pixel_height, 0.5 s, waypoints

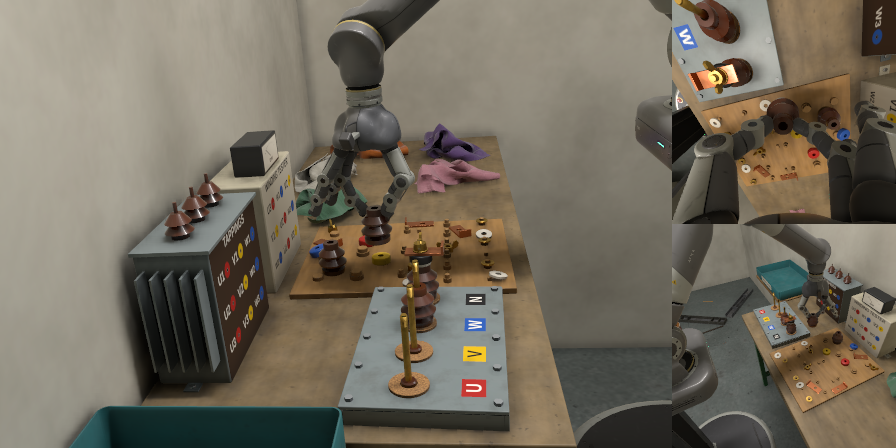R 24 397 1133, 0 100 0, -90 0 43, 24, tips 0 -26 175, 30 100 175, 0 21 178, -30 98 175. Camera 573, -4 35 94, 99 10 0

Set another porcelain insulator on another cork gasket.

R380182243501501500486t500514496i500500500m500479492r500499500
